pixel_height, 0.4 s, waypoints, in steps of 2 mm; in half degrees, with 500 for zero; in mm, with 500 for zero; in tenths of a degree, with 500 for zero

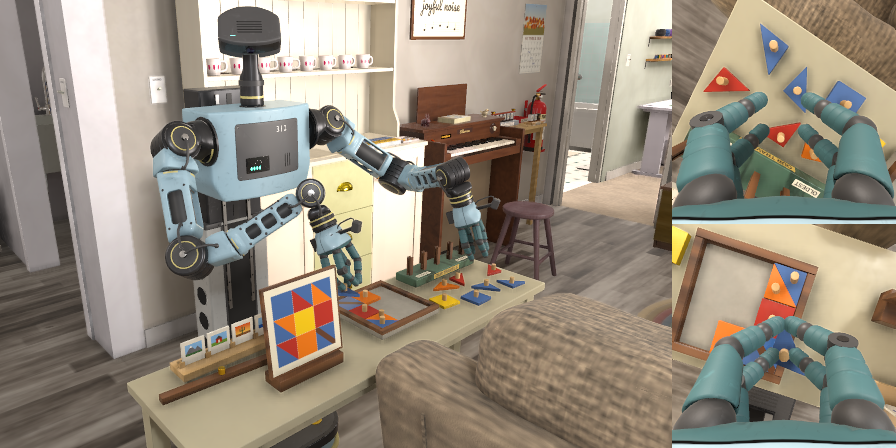R 30 528 1176, 41 88 -23, -50 1 -87, 0, tips 19 -6 131, 19 7 131, -19 12 131, -19 -12 132. L 374 533 1379, 34 93 -10, -30 0 -95, 31, tips 19 24 131, 19 -23 131, -19 -23 131, -19 23 131. Base. Camera 1407, 0 31 95, 100 0 0

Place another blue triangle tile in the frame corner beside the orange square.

R376268436501495499500t500502499i500496498m500494498r500506498 L477250437500500500501t500500500i500499500m500500500r500500500 B500500500
